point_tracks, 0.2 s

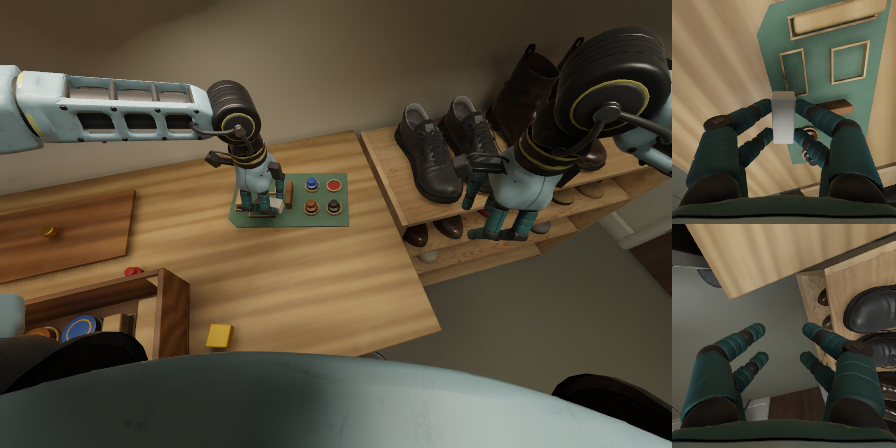R 234 -9 416, 0 50 87, 8 -86 50, 38, tips 18 -27 131, 19 27 131, -19 27 131, -19 -26 131. L -146 -49 569, 1 50 86, 21 -85 49, 19, tips 19 17 130, 19 -18 131, -19 -18 131, -19 17 131. Base. Camera 1353, 0 -50 -87
0: (530.5, 165.1, 0.313)
1: (485.9, 233.4, 0.402)
2: (478.6, 202.4, 0.431)
3: (0.018, -0.027, 0.131)
4: (0.019, 0.027, 0.131)
5: (-0.019, 0.027, 0.131)
6: (-0.019, -0.026, 0.131)
10: (251.9, 161.6, 0.466)
11: (270.5, 193.6, 0.579)
12: (264.5, 207.9, 0.560)
13: (0.019, 0.017, 0.130)
14: (0.019, -0.018, 0.131)
15: (-0.019, -0.018, 0.131)
16: (-0.019, 0.017, 0.131)
base: (0.000, 0.000, 0.000)

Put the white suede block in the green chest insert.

0: (530.6, 165.0, 0.313)
1: (485.9, 233.3, 0.402)
2: (478.6, 202.4, 0.431)
3: (0.018, -0.028, 0.131)
6: (-0.019, -0.027, 0.131)
10: (240.9, 156.8, 0.480)
11: (258.6, 191.3, 0.590)
12: (256.6, 200.1, 0.578)
13: (0.019, 0.008, 0.128)
14: (0.019, -0.002, 0.125)
15: (-0.019, -0.004, 0.126)
16: (-0.019, 0.002, 0.125)
